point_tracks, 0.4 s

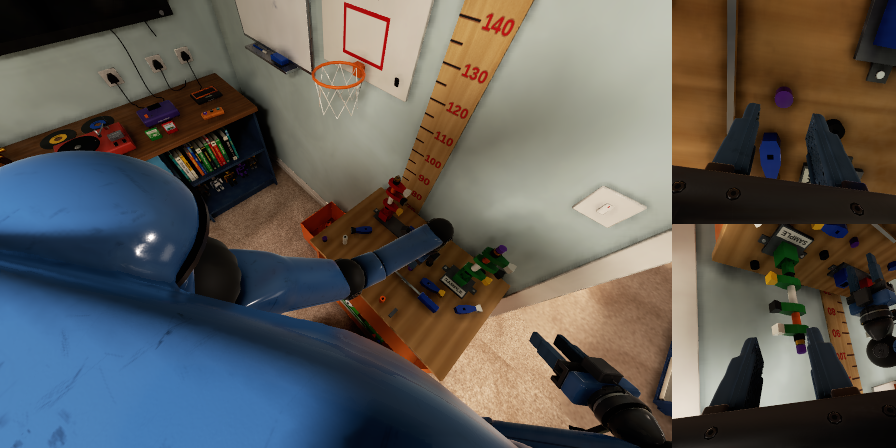R 474 262 502, 8 -31 95, -99 -9 6, 42. L 301 138 849, 0 53 85, 77 -54 34, 44. Base. Camera 1593, 0 -53 -85
0: (605.2, 397.0, 0.389)
1: (563.1, 342.6, 0.501)
2: (533.8, 339.3, 0.504)
10: (426.3, 245.6, 0.747)
11: (420.9, 254.7, 0.860)
12: (409.7, 264.9, 0.838)
base: (0.000, 0.000, 0.000)

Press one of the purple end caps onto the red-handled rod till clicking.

0: (605.1, 396.8, 0.389)
1: (563.0, 342.5, 0.501)
2: (533.7, 339.2, 0.504)
10: (425.2, 247.2, 0.758)
11: (420.1, 256.0, 0.871)
12: (408.9, 266.2, 0.849)
